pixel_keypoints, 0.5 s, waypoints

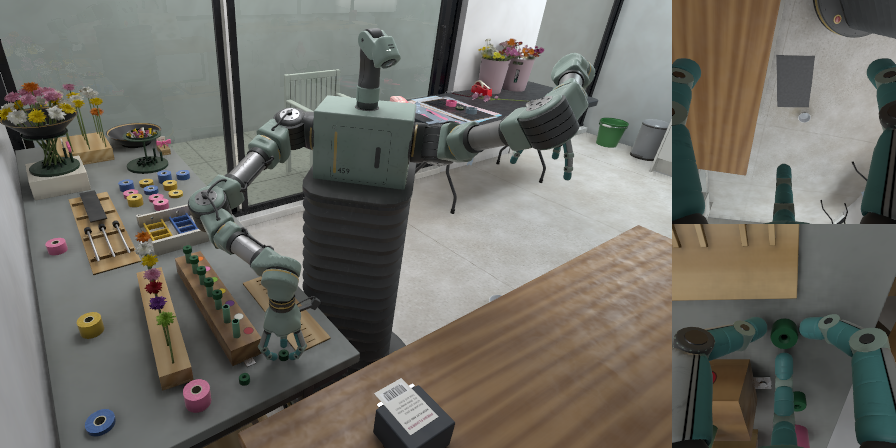R -130 314 1100, -4 86 51, 6 51 -86, 34, tips 0 -26 146, 21 12 145, -21 12 145. L 571 -167 1213, -4 86 51, -98 -14 15, 142, tips 0 82 147, 71 -41 147, -71 -41 147. Base. Camera 858, 4 -86 -51

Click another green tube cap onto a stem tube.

R446635502447677505446704499t500498502i502502502m496502502 L720344500676402500738413500 B500500500
